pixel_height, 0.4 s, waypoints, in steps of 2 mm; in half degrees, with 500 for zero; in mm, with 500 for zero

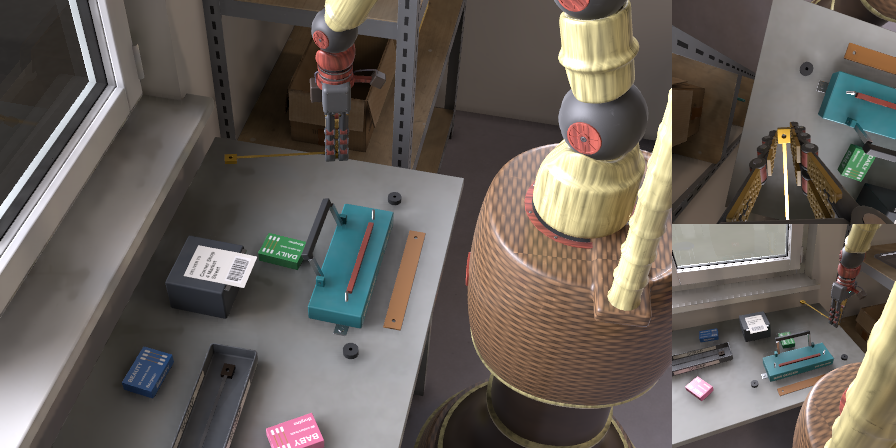R -16 1237 1388, 0 100 0, 7 0 -100, 19. Camera 2098, -1 72 69, 100 1 0

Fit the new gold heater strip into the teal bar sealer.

R348146451500441500492
